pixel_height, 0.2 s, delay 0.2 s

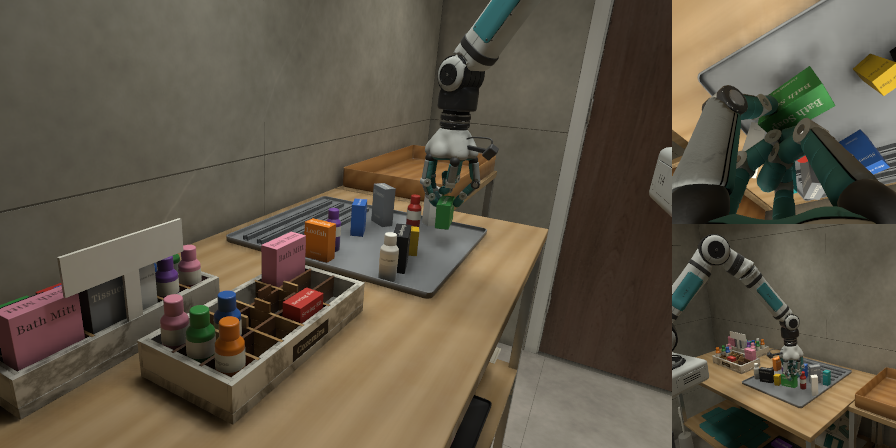R 243 260 957, 0 100 0, -94 0 35, 26, tips 0 -24 146, -20 7 92, 11 16 148, -11 16 148, 14 5 119. Base. Camera 354, 1 32 95, 100 -5 0

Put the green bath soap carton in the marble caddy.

R444197096500500500485t500507497i500500502m497494497r503494497l504501495
